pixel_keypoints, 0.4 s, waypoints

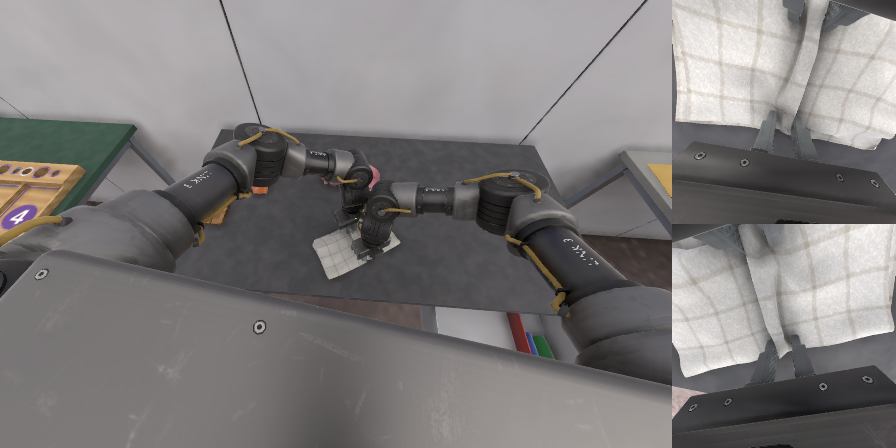R 105 106 758, 0 50 87, 90 -39 22, 21. L 53 17 808, 1 50 87, -89 39 -22, 21. Base. Head 12 60. Camera 1523, 0 -50 -87

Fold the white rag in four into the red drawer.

R535522502526548503534543500 L516478503510508504518503501 B500500500
